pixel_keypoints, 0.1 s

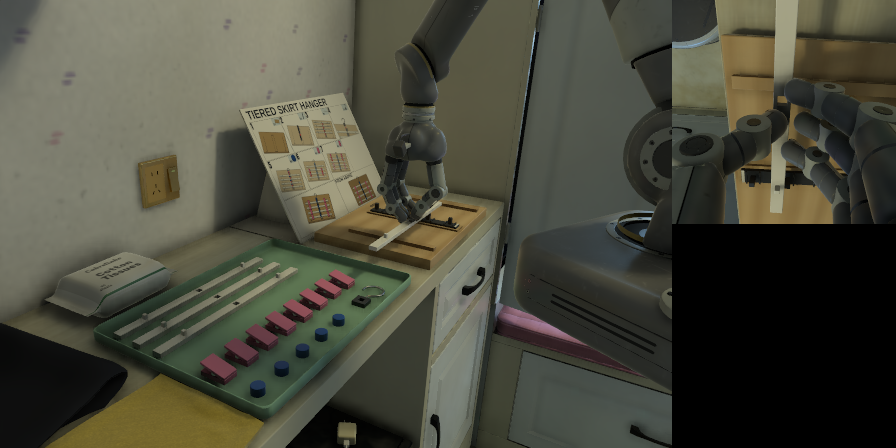R 152 -29 1040, -1 94 33, -86 -18 48, 5, tips 0 -9 174, 30 9 176, 0 19 178, -30 9 176. Base. Camera 418, 2 -94 -34

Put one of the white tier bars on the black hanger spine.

R594383532595470533585468530t500506497i500496498m500500500r500495498 B500500500
